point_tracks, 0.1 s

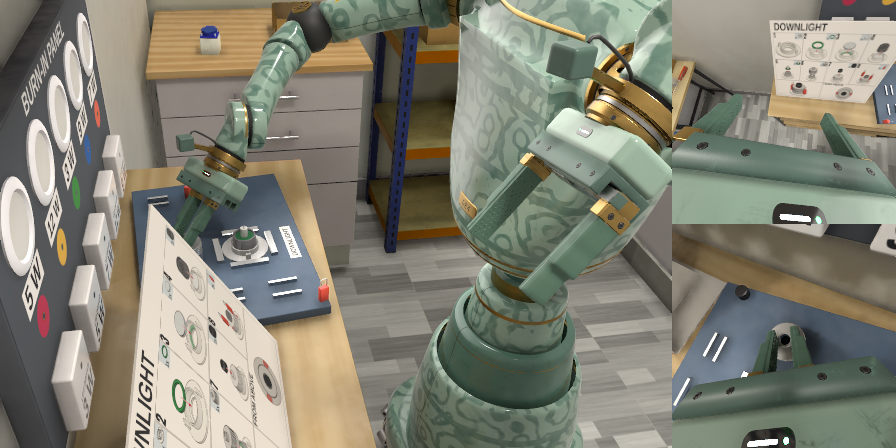R -252 18 1095, -48 87 -3, -76 -40 51, 19. L 140 23 531, -64 75 20, -13 -35 93, 110. Base. Camera 722, 3 -82 -58
0: (218.5, 170.5, 1.099)
1: (190.6, 238.4, 1.085)
2: (175.6, 228.8, 1.105)
10: (616.0, 136.2, 0.507)
11: (481.3, 222.8, 0.591)
12: (542.7, 287.4, 0.471)
base: (0.000, 0.000, 0.000)

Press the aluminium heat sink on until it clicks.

0: (226.4, 158.3, 1.090)
1: (196.6, 225.7, 1.077)
2: (183.6, 217.3, 1.095)
10: (616.3, 136.0, 0.507)
11: (481.5, 222.5, 0.591)
12: (543.0, 287.1, 0.471)
